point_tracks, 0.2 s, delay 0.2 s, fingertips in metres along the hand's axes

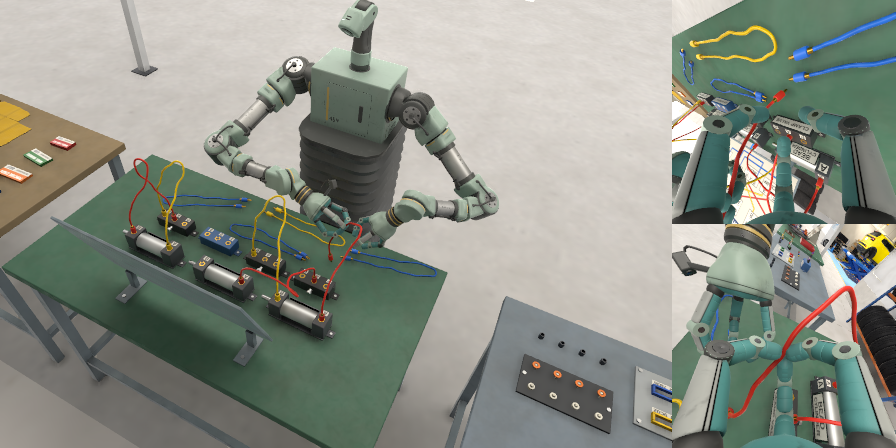R 30 17 1428, 78 63 -6, -53 59 -62, 6, tips 0 -11 132, 8 6 132, -9 6 131. L 74 57 1518, -65 48 58, 75 53 41, 40, tips 0 28 147, 24 -14 146, -24 -14 147. Base. Camera 1234, 6 -70 -71
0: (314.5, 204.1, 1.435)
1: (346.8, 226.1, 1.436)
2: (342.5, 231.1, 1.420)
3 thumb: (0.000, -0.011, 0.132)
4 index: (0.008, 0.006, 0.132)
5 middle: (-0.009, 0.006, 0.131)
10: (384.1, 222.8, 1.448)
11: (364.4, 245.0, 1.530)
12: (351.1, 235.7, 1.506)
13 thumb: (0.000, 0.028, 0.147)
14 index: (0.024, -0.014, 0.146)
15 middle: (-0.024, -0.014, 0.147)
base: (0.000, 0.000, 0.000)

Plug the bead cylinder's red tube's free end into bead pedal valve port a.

0: (314.9, 201.3, 1.427)
1: (346.9, 224.0, 1.426)
2: (343.6, 227.9, 1.414)
3 thumb: (0.000, -0.008, 0.130)
4 index: (0.005, 0.003, 0.129)
5 middle: (-0.005, 0.004, 0.128)
10: (380.9, 221.5, 1.454)
11: (361.4, 243.8, 1.536)
12: (348.2, 234.5, 1.512)
14 index: (0.024, -0.014, 0.147)
15 middle: (-0.025, -0.014, 0.146)
